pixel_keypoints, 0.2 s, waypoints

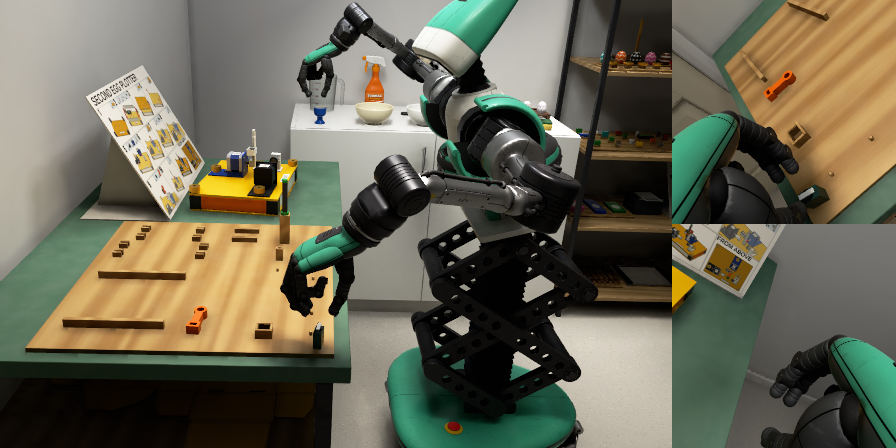R -54 -357 1721, -3 92 38, -98 -10 16, 26, tips 15 26 124, 23 67 126, 6 67 125, -10 41 66, -22 39 60. L -23 116 907, -3 92 38, 99 9 -14, 24, tips 15 -28 124, 24 -66 125, 6 -67 125, -10 -40 66, -21 -39 60. Base. Camera 1378, 3 -92 -38

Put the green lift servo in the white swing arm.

R480234500488303500470301501t501500500i500500500m500500499r500500500l500500500 L485507501498624501468619501t500500500i500500500m500500500r500500500l500499499 B500500500
